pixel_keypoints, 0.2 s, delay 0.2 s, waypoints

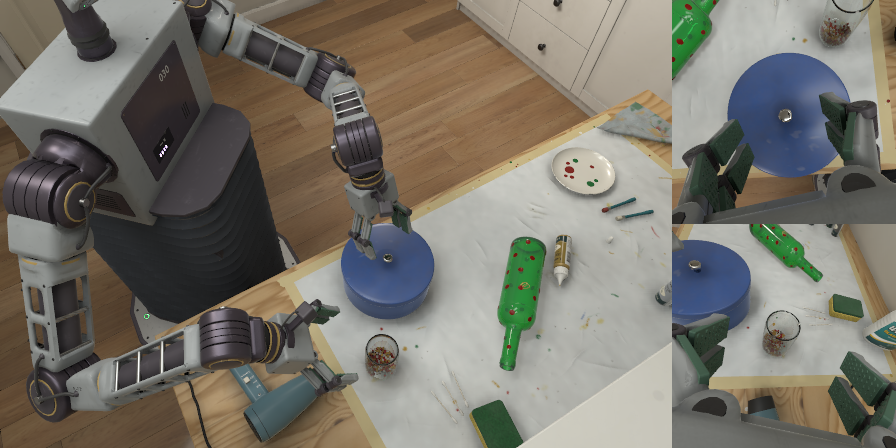R 6 218 867, 73 22 65, 24 80 -54, 112. L 97 26 998, 26 73 63, -78 54 -31, 84. Camera 1018, -4 -55 -83

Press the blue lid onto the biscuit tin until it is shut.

R449677500493632501512737501 L522399462510501460561448470
